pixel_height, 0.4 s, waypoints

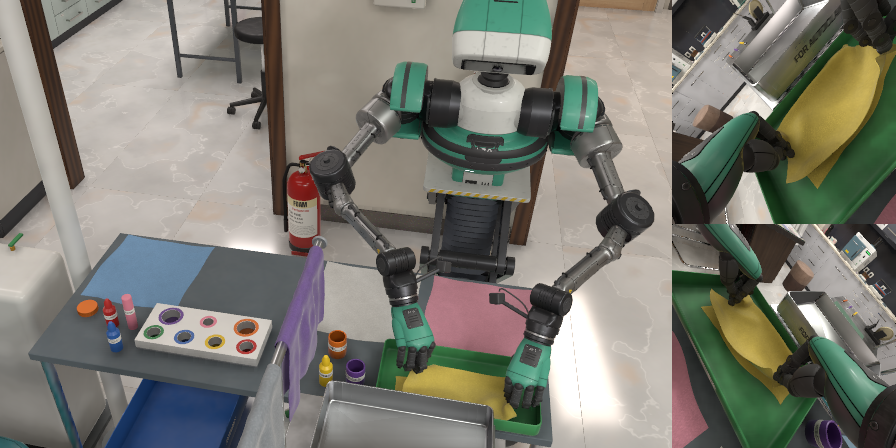R 180 1059 961, 2 100 -1, 32 -2 -95, 0, tips 14 48 123, 22 47 125, 6 53 127, -13 47 122, -28 49 110. L 369 1097 902, 0 100 0, 47 0 88, 0, tips 14 -59 118, 21 -45 124, 5 -50 125, -13 -47 122, -28 -49 110. Base. Camera 1115, 0 59 81, 100 -1 0

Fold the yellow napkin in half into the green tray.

R417362056t508538475i495476487m499484491r500500500l500500500 L512393026500500500500t506475482i497521489m500511493l501499500 B500500500
